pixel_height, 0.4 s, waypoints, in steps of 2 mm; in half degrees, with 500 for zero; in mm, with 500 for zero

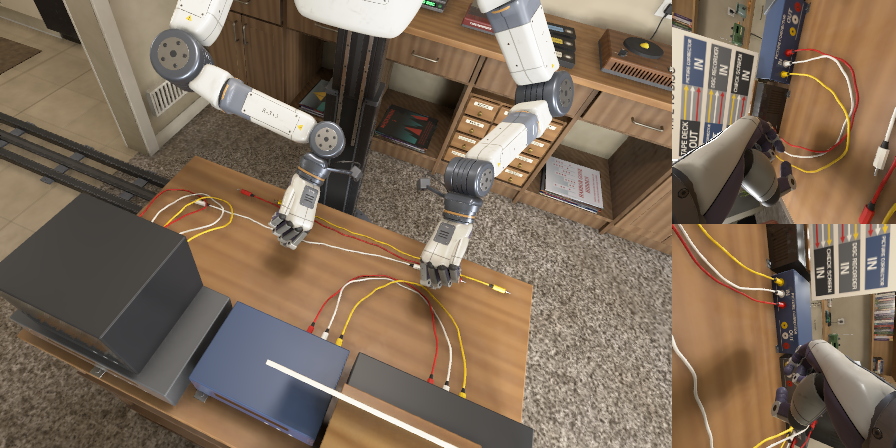R -52 667 479, -58 81 -2, 13 7 -99, 10, tips 17 29 107, 18 64 108, 7 44 74, -10 40 66, -21 39 60. L 294 669 382, 38 87 -33, 73 -6 68, 7, tips 18 -32 106, 18 -62 108, 6 -44 74, -10 -40 66, -21 -39 60. Camera 1572, 8 79 61, 99 -10 0

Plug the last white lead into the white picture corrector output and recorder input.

R258213429492551499501t500500500i499500500m500500500r500500499l500500500 L424257428504444488501t500500500i500500500m500500500r500500500l500500500
